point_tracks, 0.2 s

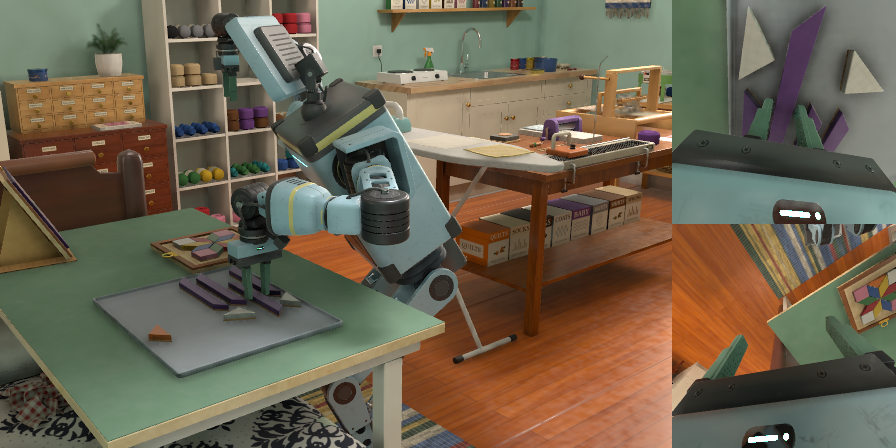R -324 -396 2277, 1 96 28, 29 27 -92, 110. L -176 149 1649, 1 96 28, -80 18 -57, 32. Base. Camera 1455, -1 -96 -28
0: (227.2, 53.8, 2.243)
1: (226.0, 91.6, 2.337)
2: (232.7, 96.2, 2.217)
10: (253.5, 238.7, 1.615)
11: (245.8, 292.9, 1.634)
12: (265.8, 287.5, 1.664)
base: (0.000, 0.000, 0.000)

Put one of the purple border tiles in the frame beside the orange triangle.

10: (253.5, 238.6, 1.615)
11: (247.4, 292.4, 1.636)
12: (264.2, 287.9, 1.661)
